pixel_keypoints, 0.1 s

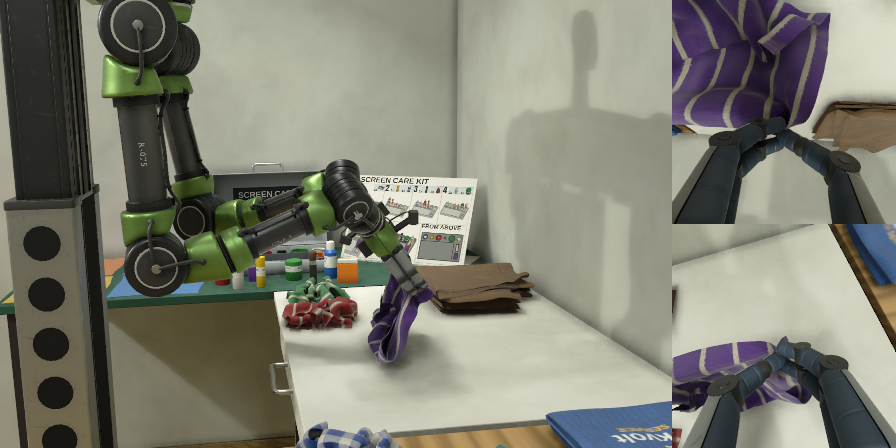R 154 116 1392, 60 78 16, -2 22 -98, 0, tips 0 -7 144, 12 1 146, -12 2 146. L 145 79 1607, 60 78 16, -5 -16 99, 0, tips 0 2 140, 12 -7 144, -12 -6 144. Base. Camera 1326, -2 -99 -17

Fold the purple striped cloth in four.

R537503497580566499581572495t500528481i500477486m500476485 L526477497563534497565537497t500481488i500519490m500518491 B500500500
